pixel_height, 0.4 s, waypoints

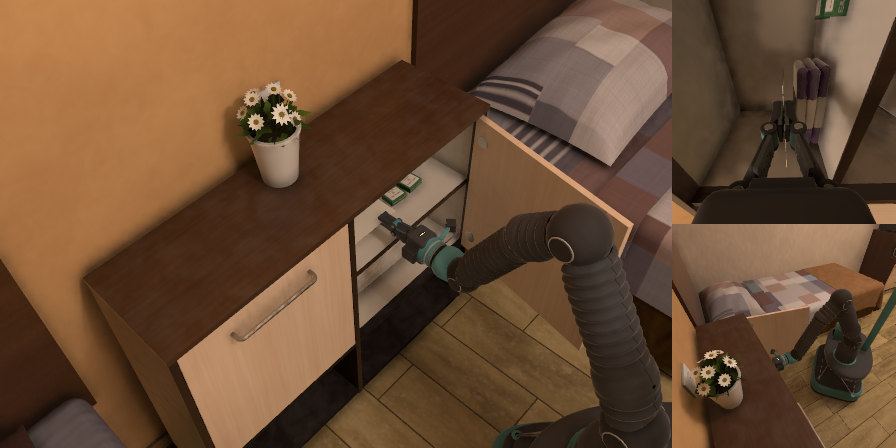R 51 1188 1062, -70 0 72, 0 100 0, 0. Camera 1263, -4 75 66, 100 5 0

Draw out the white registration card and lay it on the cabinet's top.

R412219130497500496501
